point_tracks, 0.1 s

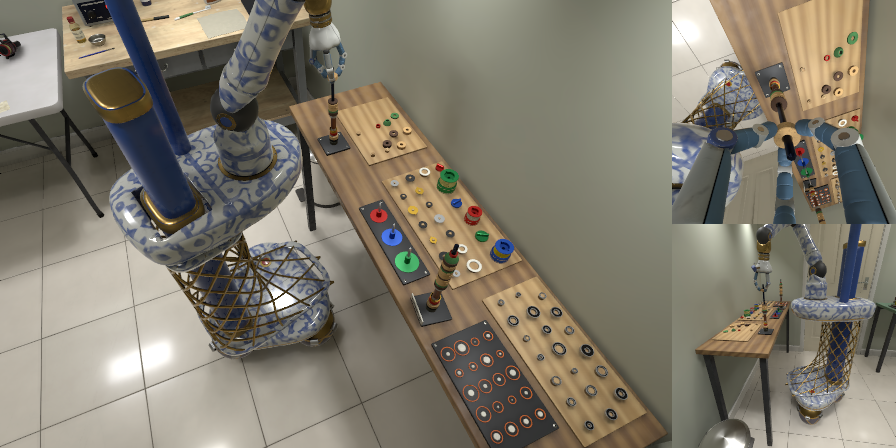R -15 -441 1200, 16 65 75, 89 23 -39, 25, tips 0 -17 145, 19 12 147, -18 12 147. Base. Camera 1760, -1 -59 -81
0: (322.5, 33.1, 1.110)
1: (323.2, 72.9, 1.209)
2: (336.8, 74.2, 1.191)
3: (0.000, -0.017, 0.145)
4: (0.019, 0.012, 0.147)
5: (-0.018, 0.012, 0.147)
base: (0.000, 0.000, 0.000)

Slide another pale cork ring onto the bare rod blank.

0: (317.4, 38.5, 1.130)
1: (325.1, 78.1, 1.221)
2: (333.9, 77.9, 1.206)
3: (0.000, -0.011, 0.143)
4: (0.004, 0.004, 0.140)
5: (-0.003, 0.004, 0.139)
